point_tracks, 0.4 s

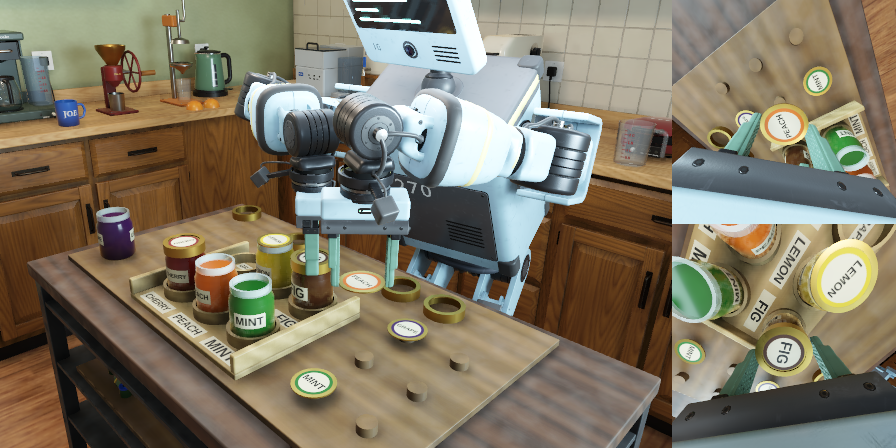R -39 55 938, -1 93 36, -2 -36 93, 71. L 36 71 768, -1 91 42, -100 -1 0, 62. Base. Camera 516, 1 -93 -37
0: (310.7, 186.9, 0.894)
1: (311.0, 268.0, 0.895)
2: (311.8, 245.0, 0.980)
10: (364.0, 192.7, 0.719)
11: (331.0, 274.6, 0.769)
12: (391.4, 275.3, 0.768)
base: (0.000, 0.000, 0.000)

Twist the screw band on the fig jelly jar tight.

0: (309.0, 193.8, 0.899)
1: (290.9, 269.3, 0.917)
2: (327.3, 255.3, 0.969)
10: (363.1, 193.6, 0.718)
11: (333.3, 275.5, 0.768)
12: (387.5, 276.1, 0.768)
base: (0.000, 0.000, -0.001)
